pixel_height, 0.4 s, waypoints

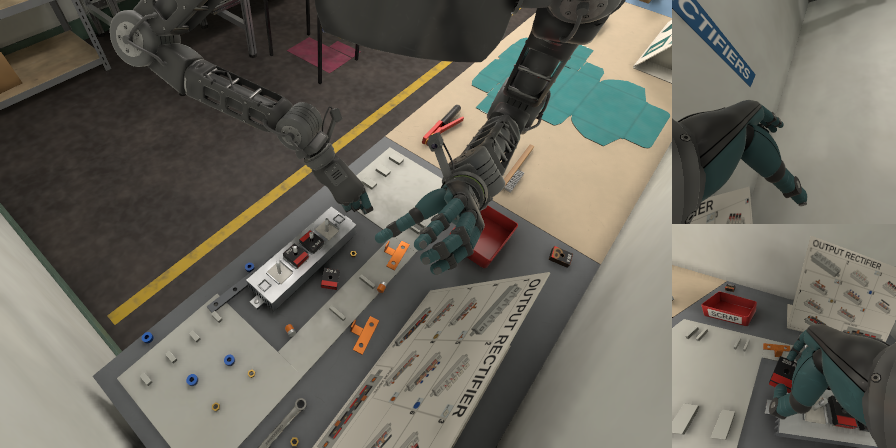R 62 713 572, 24 96 17, 59 -1 -80, 25, tips 17 19 107, 16 74 107, 6 45 63, -10 42 56. L 92 411 270, -82 15 -55, -27 75 61, 96, tips 15 12 123, 21 -106 124, 4 -106 125, -13 -107 122. Base. Camera 805, 2 81 58, 100 -3 0

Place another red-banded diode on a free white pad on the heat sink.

R329211103500478500485t500509498i501490497m500500501r500500500 L402240395m500500500 B500500500
